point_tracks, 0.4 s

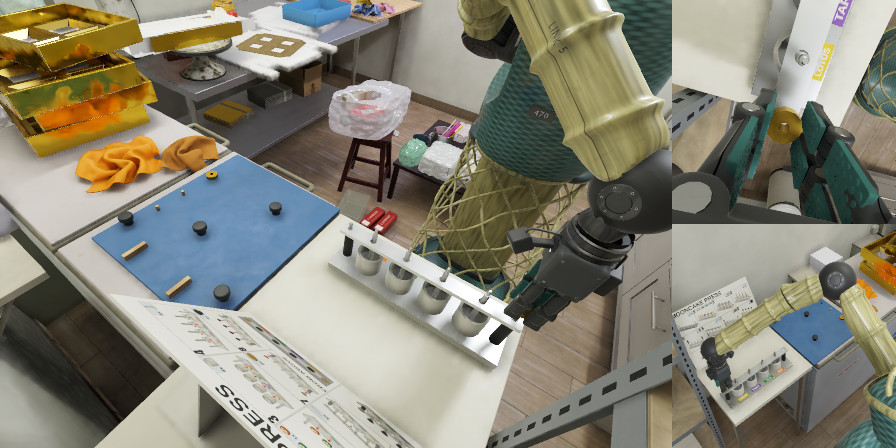R 296 126 497, -7 69 72, 58 -56 59, 25. Camera 567, 7 -69 -72
0: (574.7, 257.0, 0.410)
1: (524.1, 315.3, 0.484)
2: (530.6, 294.5, 0.510)

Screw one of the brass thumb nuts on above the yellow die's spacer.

0: (573.1, 257.1, 0.412)
1: (524.7, 309.3, 0.493)
2: (527.7, 300.0, 0.505)
